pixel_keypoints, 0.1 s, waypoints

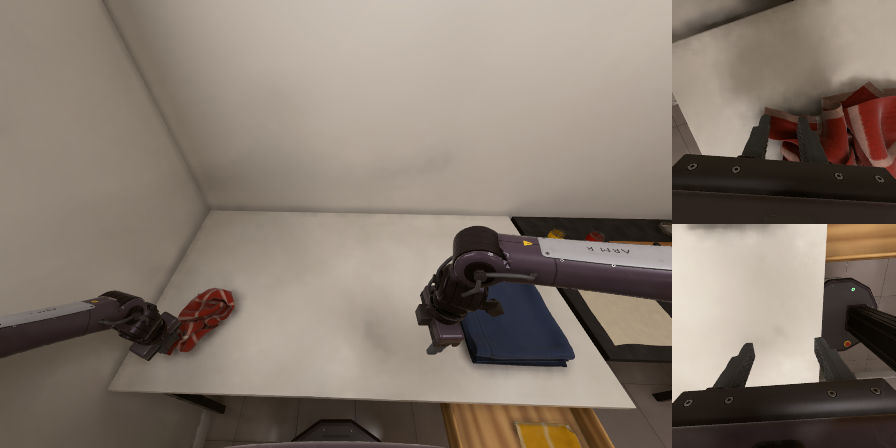R 216 254 567, 0 70 72, 0 72 -70, 70. L -510 366 735, -19 62 76, 41 -66 64, 31. Base. Head 0 46. Camera 1607, 0 -70 -72

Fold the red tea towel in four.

R606627498585631499595691499 L319661502340665502327689502 B500500500 E500505
